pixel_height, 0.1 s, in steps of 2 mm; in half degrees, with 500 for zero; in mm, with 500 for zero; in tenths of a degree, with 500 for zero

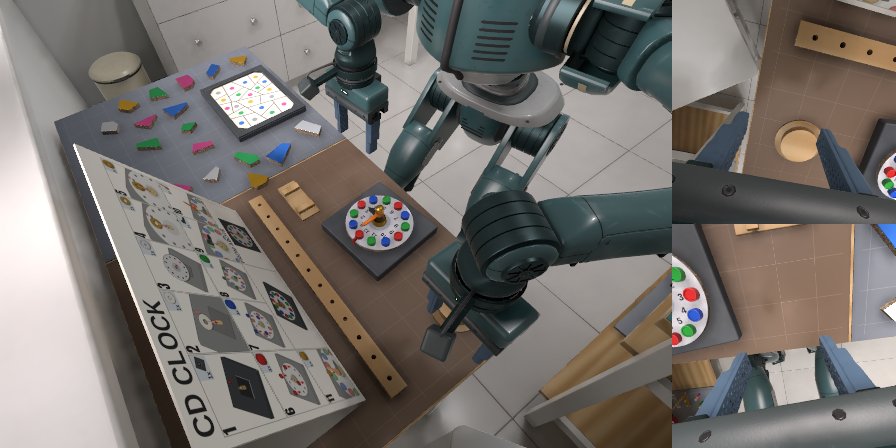R 10 475 547, 0 100 0, -64 0 77, 70. L 126 474 171, 0 100 -1, -57 1 82, 70. Base. Camera 1332, -5 81 58, 100 6 0

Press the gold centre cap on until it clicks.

done
